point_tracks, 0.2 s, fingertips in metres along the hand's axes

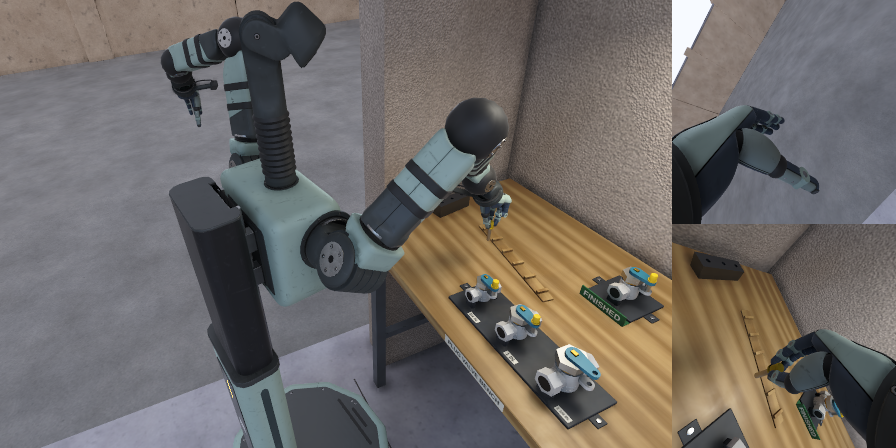R 383 -3 1084, 11 81 57, 72 -46 52, 6, tips 13 30 104, 20 48 106, 6 49 105, -8 36 47. L -424 -329 1352, 5 80 60, 25 57 -78, 81, tips 13 10 103, 18 -89 104, 3 -89 105, -11 -90 102. Base. Camera 810, -7 -81 -58
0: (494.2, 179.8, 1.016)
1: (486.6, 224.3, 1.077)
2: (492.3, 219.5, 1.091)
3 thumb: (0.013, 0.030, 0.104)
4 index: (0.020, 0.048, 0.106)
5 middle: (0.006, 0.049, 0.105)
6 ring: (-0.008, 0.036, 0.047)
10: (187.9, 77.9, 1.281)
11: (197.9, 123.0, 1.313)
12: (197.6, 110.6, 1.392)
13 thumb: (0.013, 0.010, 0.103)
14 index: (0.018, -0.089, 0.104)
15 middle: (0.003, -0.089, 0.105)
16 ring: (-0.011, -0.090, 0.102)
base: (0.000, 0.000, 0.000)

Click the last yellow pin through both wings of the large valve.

0: (507.3, 189.9, 0.965)
1: (499.4, 235.6, 1.028)
2: (504.2, 231.8, 1.037)
3 thumb: (0.014, 0.043, 0.099)
4 index: (0.019, 0.041, 0.102)
5 middle: (0.005, 0.042, 0.102)
10: (187.8, 77.9, 1.281)
11: (197.9, 123.0, 1.313)
12: (197.6, 110.6, 1.392)
